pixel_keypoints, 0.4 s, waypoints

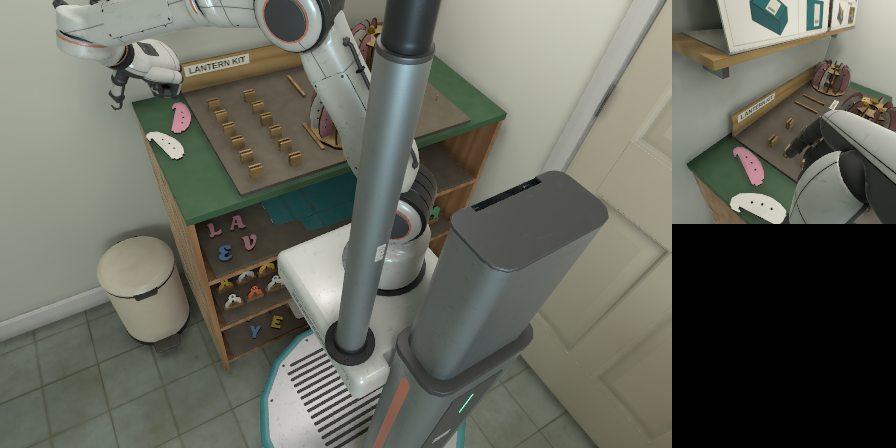R -437 -307 1079, -36 39 85, 70 -49 52, 84, tips 21 -6 176, 21 136 178, 9 62 105, -14 57 94, -30 55 85. Base. Camera 1699, 7 -65 -75

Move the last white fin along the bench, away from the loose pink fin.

R315257516300317522328301507t500522500i500479500m500500500r500500500l500500500 B500500500
